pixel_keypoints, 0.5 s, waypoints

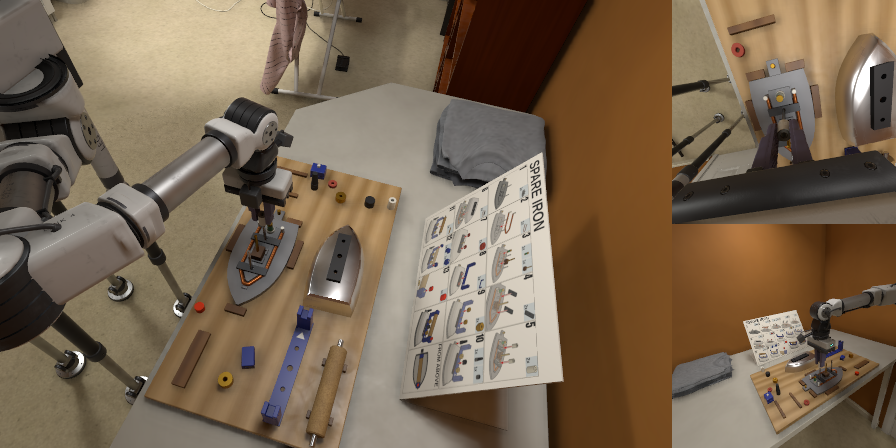R -142 -17 782, -7 59 80, 96 26 -11, 17. Base. Camera 752, 7 -59 -80

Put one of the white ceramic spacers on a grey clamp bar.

R423444542422500537434505538 B500500499
